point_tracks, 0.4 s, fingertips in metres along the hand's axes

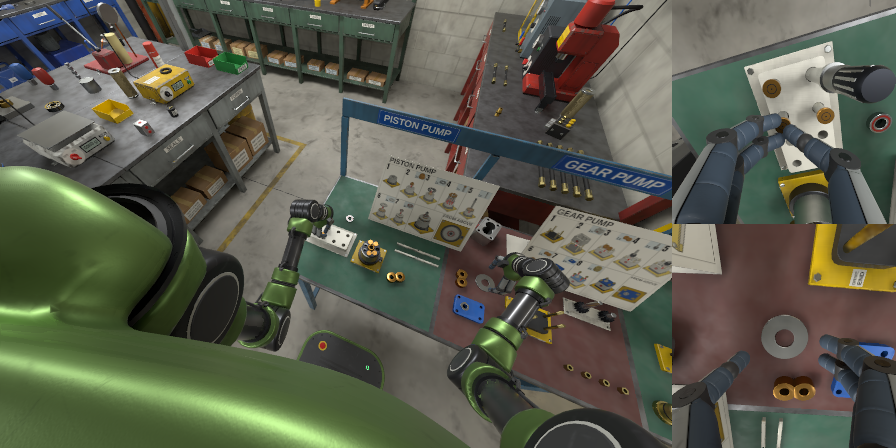R 592 202 840, 0 53 85, -24 82 -51, 76, tips 0 -47 145, 12 47 147, -12 46 147. L -49 34 933, 0 53 85, 70 -61 38, 0, tips 0 8 144, 12 -12 146, -12 -5 145. Base. Camera 1700, 0 -53 -85
0: (514.5, 265.1, 0.738)
1: (491.3, 265.2, 0.865)
2: (494.3, 289.4, 0.816)
3 thumb: (0.000, -0.047, 0.145)
4 index: (0.012, 0.047, 0.147)
5 middle: (-0.012, 0.046, 0.147)
10: (321.8, 214.9, 0.831)
11: (324.9, 229.6, 0.937)
12: (321.5, 232.6, 0.929)
13 thumb: (0.000, 0.008, 0.144)
14 index: (0.012, -0.012, 0.146)
15 middle: (-0.012, -0.005, 0.145)
base: (0.000, 0.000, 0.000)

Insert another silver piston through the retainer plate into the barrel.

0: (514.5, 265.2, 0.738)
1: (491.4, 265.3, 0.864)
2: (494.4, 289.5, 0.815)
4 index: (0.012, 0.047, 0.146)
10: (332.0, 211.7, 0.781)
11: (334.4, 227.8, 0.886)
12: (330.4, 230.7, 0.879)
13 thumb: (0.000, -0.004, 0.138)
14 index: (0.012, 0.000, 0.141)
15 middle: (-0.012, 0.002, 0.142)
